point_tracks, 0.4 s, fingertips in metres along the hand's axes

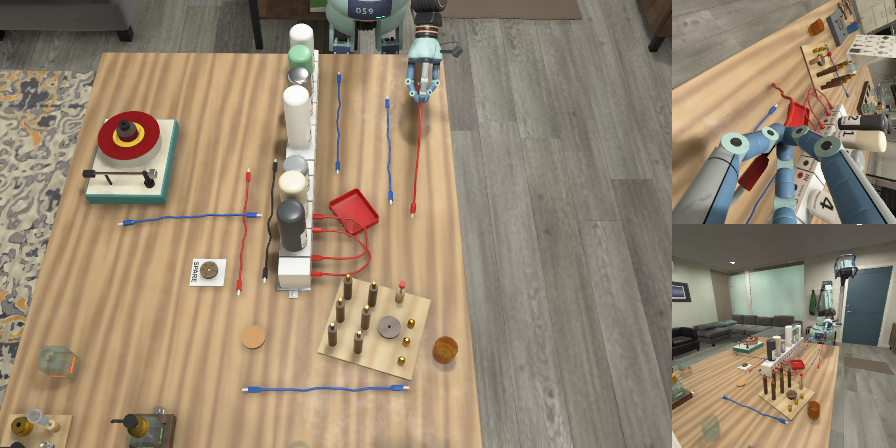R 229 -337 1610, -5 99 14, -89 2 -46, 0, tips 0 -6 147, 1 3 146, -8 6 147. Base. Camera 1469, 0 -50 -87
0: (424.6, 49.3, 1.593)
1: (424.5, 96.2, 1.615)
2: (418.2, 95.6, 1.606)
3 thumb: (0.000, -0.006, 0.147)
4 index: (0.001, 0.003, 0.146)
5 middle: (-0.008, 0.006, 0.147)
base: (0.000, 0.000, 0.000)

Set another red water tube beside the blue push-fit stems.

0: (419.8, 50.8, 1.683)
1: (428.1, 95.3, 1.729)
2: (404.7, 94.6, 1.694)
3 thumb: (0.000, 0.031, 0.114)
4 index: (-0.036, -0.021, 0.097)
5 middle: (0.035, -0.021, 0.097)
